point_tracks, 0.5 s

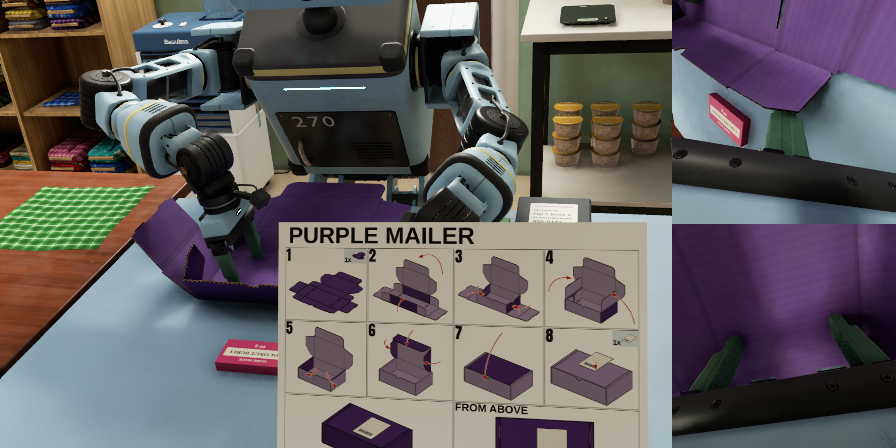R -156 75 1344, 28 87 41, -26 48 -84, 95. L 37 131 1160, -54 65 53, 80 59 9, 0. Base. Camera 695, -10 -88 -47
0: (222.2, 205.7, 1.295)
1: (256.7, 249.8, 1.392)
2: (233.3, 284.4, 1.296)
10: (406.9, 260.3, 1.097)
11: (365.1, 314.3, 1.161)
12: (354.4, 306.6, 1.159)
base: (0.000, 0.000, 0.000)

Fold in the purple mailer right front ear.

0: (223.8, 213.6, 1.302)
1: (258.1, 256.3, 1.400)
2: (235.0, 291.9, 1.303)
10: (405.8, 226.3, 1.134)
11: (374.3, 285.6, 1.199)
12: (363.1, 279.2, 1.199)
